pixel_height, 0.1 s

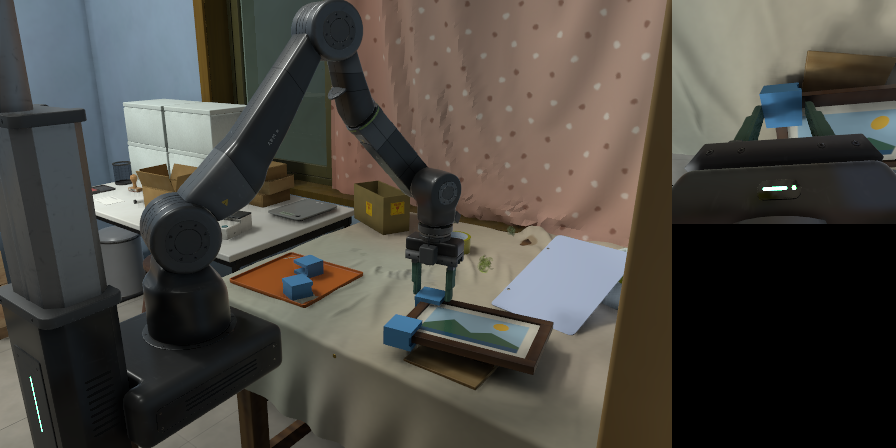R 197 494 1052, 0 100 0, 86 0 -51, 60. Base. Camera 572, -1 31 95, 100 2 0

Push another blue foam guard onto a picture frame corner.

R431285091500501500510 B500500500
